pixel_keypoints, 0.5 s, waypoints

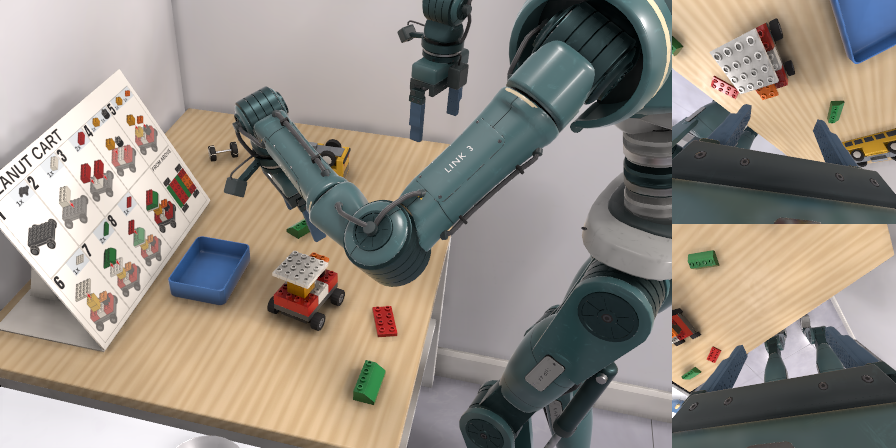R 173 -181 1307, -1 81 59, 61 -46 64, 110. L -50 -12 1196, 26 69 67, -46 -52 72, 88. Base. Camera 840, 1 -81 -59

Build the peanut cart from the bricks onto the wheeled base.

R604249500 L456378580473443567465496564 B500500500
